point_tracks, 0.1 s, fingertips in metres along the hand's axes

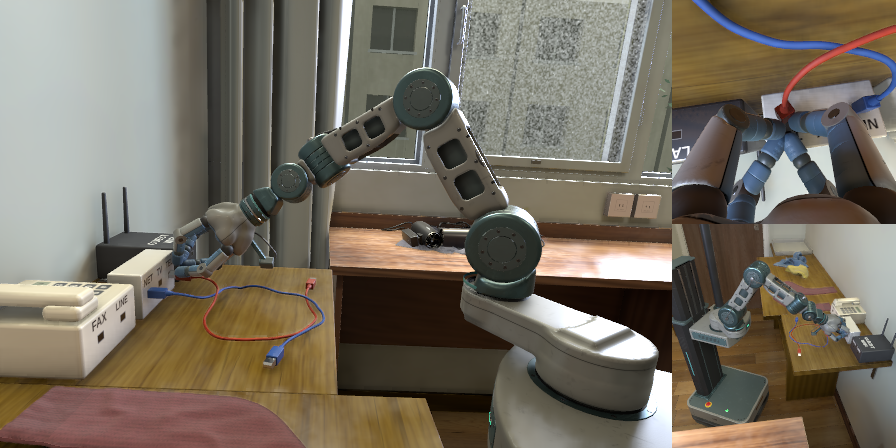R -297 74 804, -82 57 3, -40 -53 -75, 1, tips 0 -11 151, 20 0 156, 0 9 150, -8 0 150. Base. Camera 321, 6 -98 -21
0: (230.9, 225.5, 0.800)
1: (183.9, 264.0, 0.812)
2: (176.4, 258.9, 0.796)
3 thumb: (0.000, -0.011, 0.151)
4 index: (0.020, 0.000, 0.156)
5 middle: (0.000, 0.009, 0.150)
6 ring: (-0.008, 0.000, 0.150)
base: (0.000, 0.000, 0.000)

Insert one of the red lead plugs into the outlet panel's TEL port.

0: (226.8, 225.5, 0.799)
1: (179.3, 263.4, 0.811)
2: (172.2, 258.7, 0.796)
3 thumb: (0.000, 0.002, 0.143)
4 index: (-0.017, 0.000, 0.130)
5 middle: (0.000, -0.014, 0.133)
6 ring: (0.015, 0.000, 0.133)
